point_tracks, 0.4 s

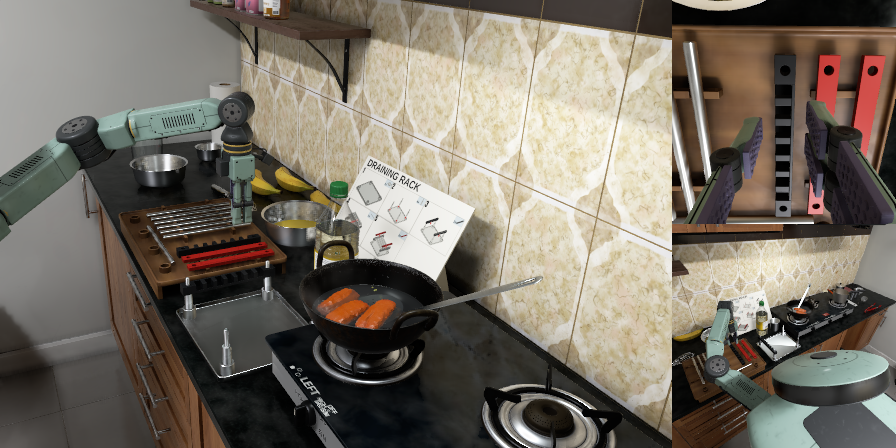R -228 -26 1504, -4 92 39, 48 36 -80, 33. Base. Camera 699, 4 -92 -39
0: (236.8, 163.0, 1.457)
1: (233.8, 208.2, 1.525)
2: (241.8, 215.9, 1.483)
base: (0.000, 0.000, 0.000)

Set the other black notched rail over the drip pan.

0: (233.7, 165.4, 1.455)
1: (231.4, 210.9, 1.521)
2: (238.4, 217.8, 1.484)
